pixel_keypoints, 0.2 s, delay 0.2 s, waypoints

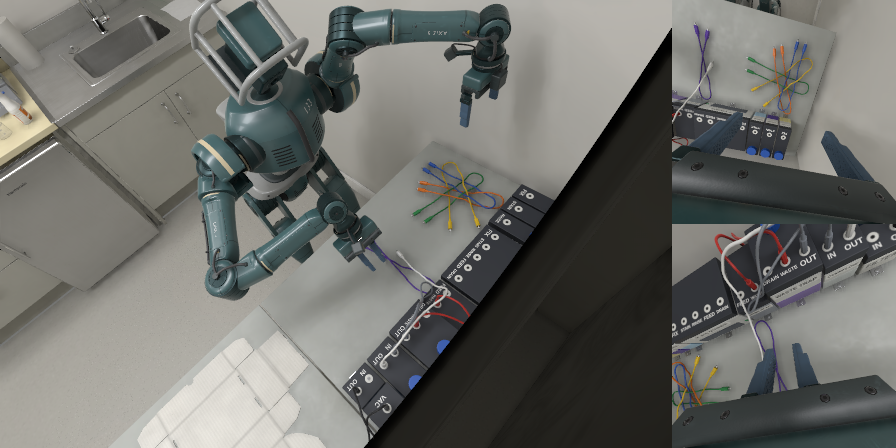R 104 99 959, 54 65 53, -75 66 -6, 25. L 357 -289 915, 19 53 82, 70 -66 27, 110. Base. Camera 1039, -19 -53 -82

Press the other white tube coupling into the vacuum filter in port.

R547485571562520588547530590 L648261500657303500625348500 B500500500
